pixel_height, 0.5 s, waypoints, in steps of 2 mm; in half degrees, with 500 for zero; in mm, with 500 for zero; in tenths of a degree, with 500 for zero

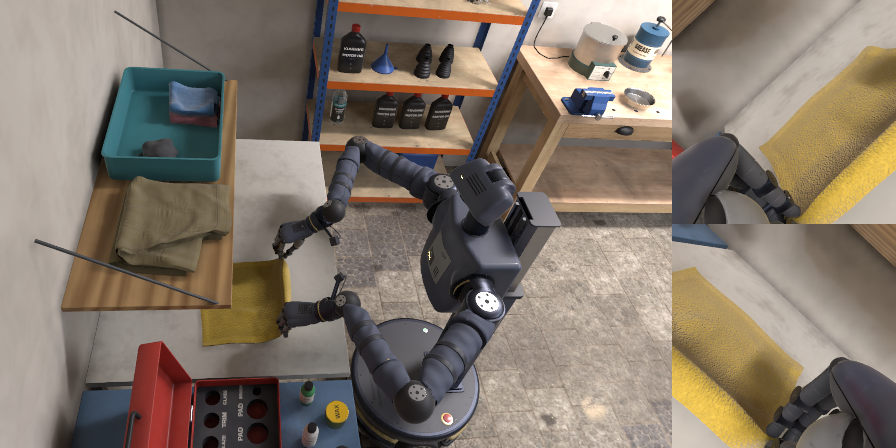R 8 1334 1080, -25 97 -7, -92 -26 -29, 0, tips 16 40 125, 21 55 126, 4 54 126, -12 48 122, -28 49 109. L 36 1335 826, -25 97 2, 96 25 -8, 0, tips 11 -39 124, 18 -52 126, 4 -49 124, -12 -47 122, -28 -49 109. Base. Camera 2204, 10 73 68, 99 -13 0

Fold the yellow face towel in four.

R284243462t502525490i499487495m501493496r500499500l500500500 L288313461500500500501t506478491i501516494m501504498r500501500l500500500 B500500500
